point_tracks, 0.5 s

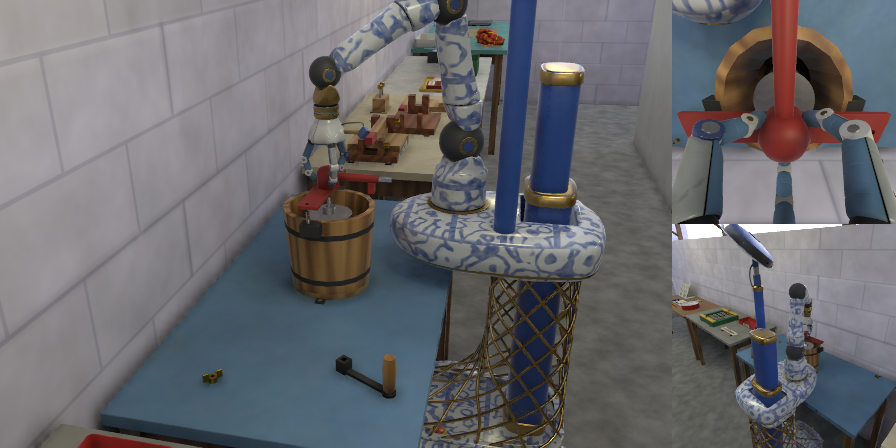R -19 -114 1595, 2 92 40, -69 30 -65, 47, tips 0 -31 146, 27 16 146, -28 16 146. Base. Camera 814, -2 -92 -40
0: (325.8, 127.8, 1.547)
1: (336.8, 172.5, 1.617)
2: (317.5, 179.5, 1.573)
3: (0.000, -0.031, 0.146)
4: (0.027, 0.016, 0.146)
5: (-0.028, 0.016, 0.146)
base: (0.000, 0.000, 0.000)

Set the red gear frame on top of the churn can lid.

0: (326.5, 131.1, 1.551)
1: (335.3, 176.3, 1.616)
2: (320.4, 181.7, 1.582)
3: (0.000, -0.003, 0.133)
4: (-0.007, -0.005, 0.124)
5: (0.007, -0.005, 0.125)
